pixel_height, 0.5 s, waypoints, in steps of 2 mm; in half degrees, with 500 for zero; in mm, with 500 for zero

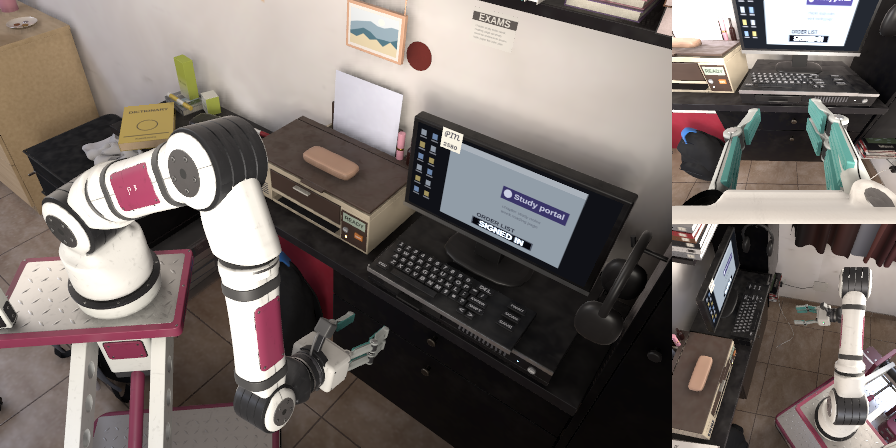R 51 765 571, 61 30 73, 77 -2 -63, 60. Camera 1675, 0 67 74, 100 -1 0

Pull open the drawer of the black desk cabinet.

R402353378495498505500
